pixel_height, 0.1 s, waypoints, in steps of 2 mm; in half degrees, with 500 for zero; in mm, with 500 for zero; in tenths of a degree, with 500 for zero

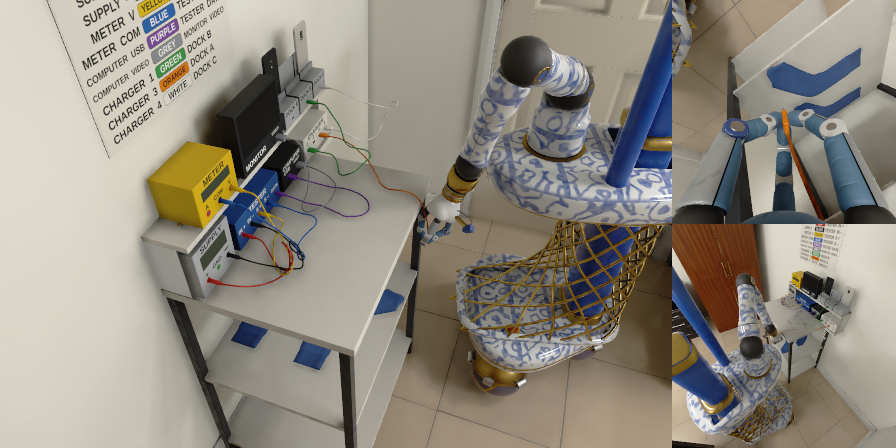R 200 1036 1070, -38 92 -7, -92 -39 -9, 5, tips 0 -10 146, 10 6 147, -9 5 146. Base. Camera 1749, -3 67 74, 100 4 0

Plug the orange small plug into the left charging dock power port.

R425237357502500500495t500504498i493496495m505497497 B500500500
